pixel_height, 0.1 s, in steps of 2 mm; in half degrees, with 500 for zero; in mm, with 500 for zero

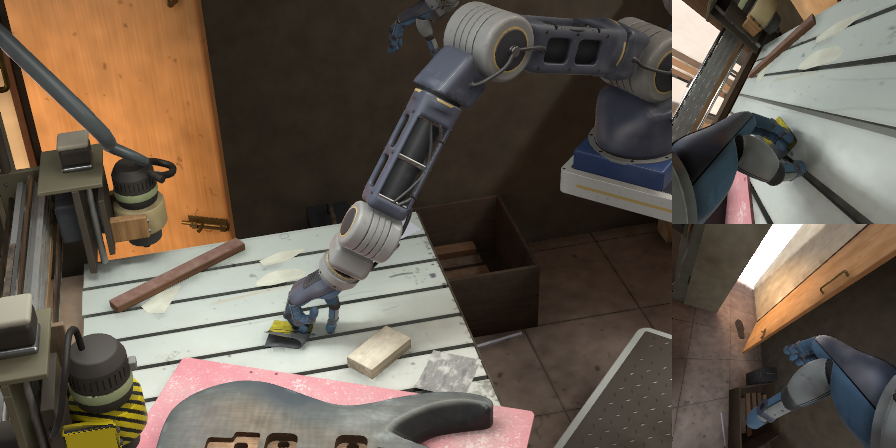R 84 916 1936, 0 100 0, -82 0 57, 81, tips 13 -10 103, 18 89 104, 3 90 105, -11 90 102. L -110 1099 1366, 4 100 -2, 97 -4 -22, 26, tips 13 -19 104, 20 -58 105, 5 -58 105, -8 -34 55. Camera 1914, -4 55 83, 100 7 0

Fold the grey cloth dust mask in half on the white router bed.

R414052499500500500500 L318326405500500498504t500500500i501495502m500496502r500499500
